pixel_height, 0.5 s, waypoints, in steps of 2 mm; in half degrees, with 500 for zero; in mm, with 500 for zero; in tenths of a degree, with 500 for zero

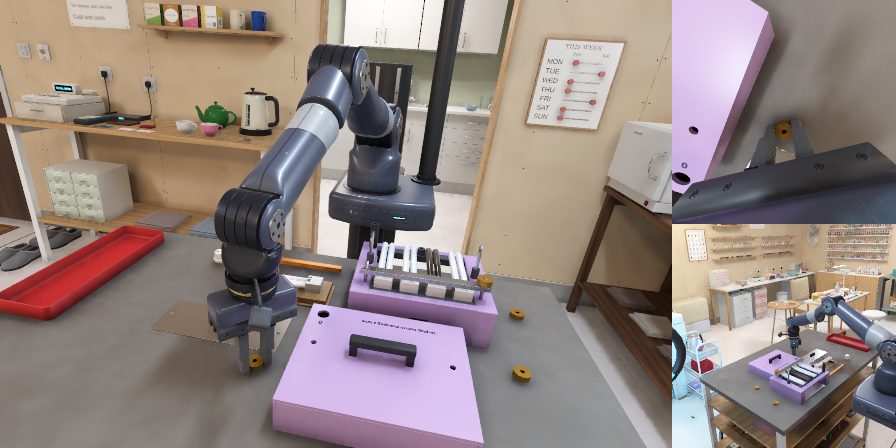R -94 405 430, 0 100 1, -83 0 -56, 23. Base. Camera 1290, 2 39 92, 100 -6 0

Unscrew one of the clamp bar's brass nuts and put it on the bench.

R254359442500500500511 B500500500
